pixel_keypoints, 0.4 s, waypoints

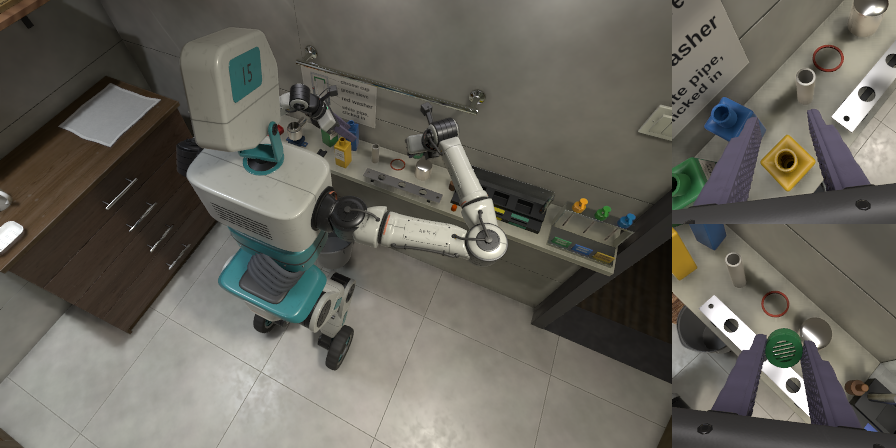R 262 -228 1192, -2 1 100, 99 -15 2, 36. L 46 -326 1329, 61 23 76, 35 79 -51, 48. Base. Camera 1111, -6 -53 -85

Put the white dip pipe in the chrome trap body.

R590380500574394500588391500 L517361526539389529530371527 B500500500
